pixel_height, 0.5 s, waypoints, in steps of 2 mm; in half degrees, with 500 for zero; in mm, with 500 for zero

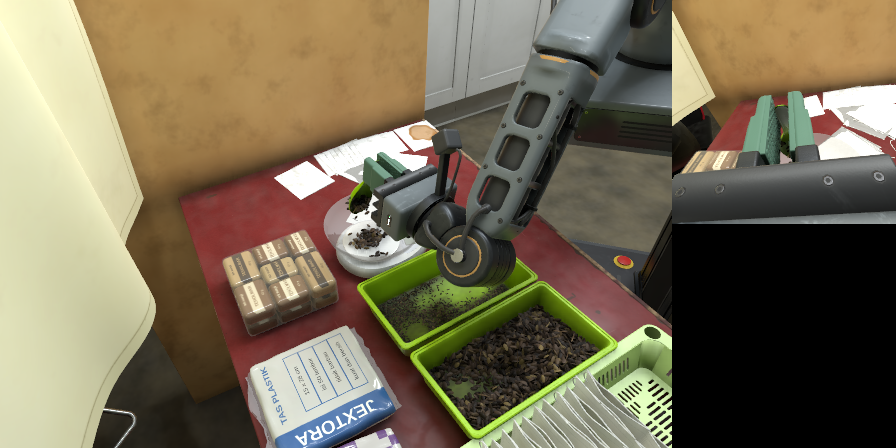R 23 406 547, -55 -10 83, 83 6 56, 11. Camera 1281, -6 67 74, 100 8 0

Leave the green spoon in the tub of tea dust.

R385171438513500515489
